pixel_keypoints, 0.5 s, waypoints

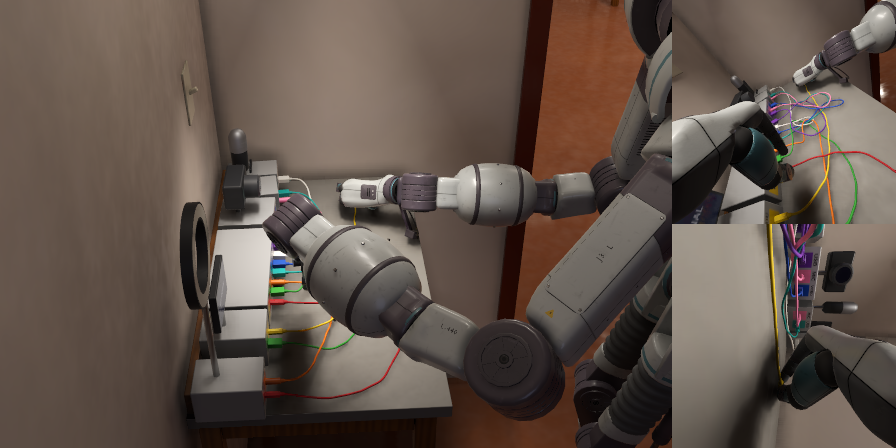R 45 -72 1979, -12 -6 99, -99 -8 -12, 0, tips 18 44 153, 24 70 155, 9 55 90. L -58 98 1538, 3 77 64, 15 63 -76, 7, tips 21 -39 153, 24 -78 155, 9 -55 93. Base. Camera 1084, -4 -82 -57

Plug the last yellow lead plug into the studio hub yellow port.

R524457501521457501513456501t505510497i502491496m500500494 L466503500t500500500i500501500m500500500 B500500500
